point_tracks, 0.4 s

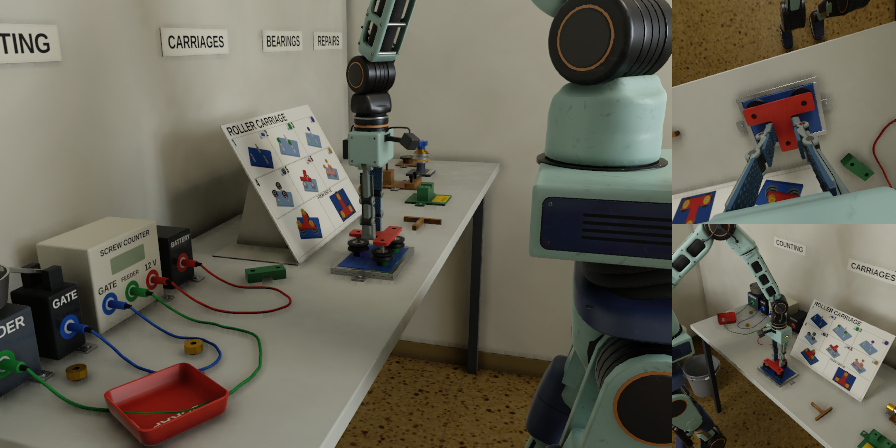R 68 3 1178, 2 96 27, -35 27 -90, 29. Base. Camera 1206, -3 -96 -28
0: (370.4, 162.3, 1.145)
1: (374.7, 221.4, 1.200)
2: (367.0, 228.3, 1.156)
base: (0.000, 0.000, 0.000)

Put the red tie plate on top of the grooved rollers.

0: (370.4, 169.2, 1.148)
1: (373.8, 228.6, 1.198)
2: (367.9, 234.2, 1.163)
